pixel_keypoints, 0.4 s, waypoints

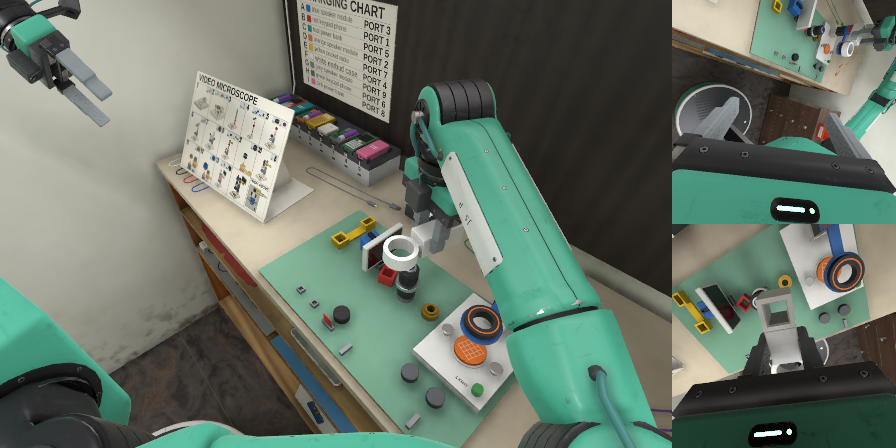R 147 19 571, 3 73 69, 42 61 -67, 34. L -377 -189 578, 64 69 34, 55 -9 -83, 110. Camera 651, -3 -73 -68

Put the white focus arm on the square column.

R733403324689508332703519372 L196226500
